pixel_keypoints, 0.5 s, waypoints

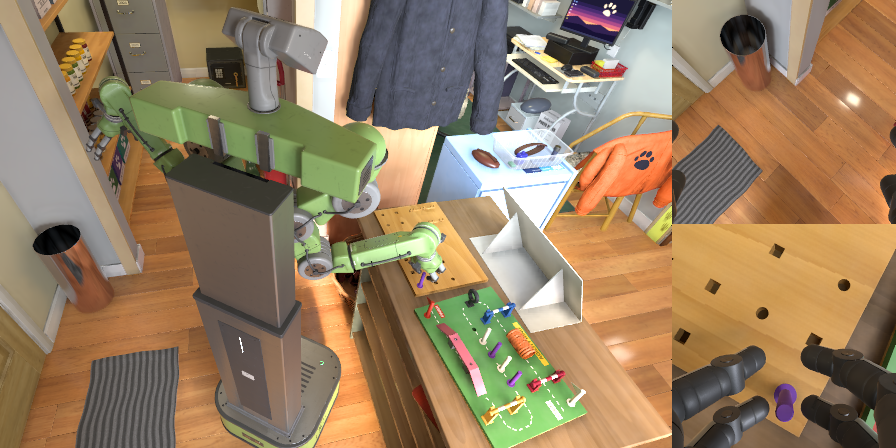R 302 152 1300, 24 44 87, 72 52 -46, 21, tips 18 -19 146, 18 19 146, -18 19 146, -18 -18 147. L -745 -271 1319, -46 40 79, 56 -56 61, 126, tips 18 74 147, 18 -74 147, -18 -74 147, -18 74 147. Base. Camera 1093, 6 -71 -70

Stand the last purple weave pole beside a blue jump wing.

R588547500585563498594571502t500505500i500494500m500495500r500506500 L279346500 B500500500
